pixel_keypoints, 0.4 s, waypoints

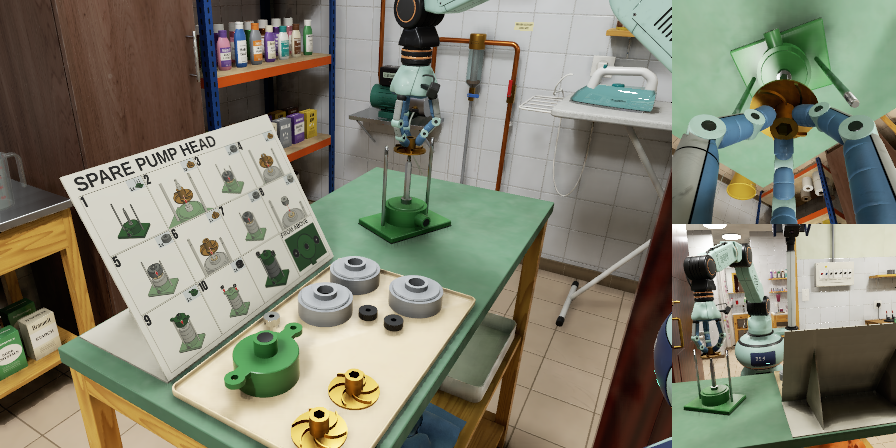R 155 -178 1104, -1 91 42, -97 -12 23, 17, tips 0 -16 146, 15 8 146, -14 8 146. Base. Camera 1296, 1 -91 -42

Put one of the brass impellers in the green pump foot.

R574323519577407521566406517t500507496i490495495m507494496 B500500500
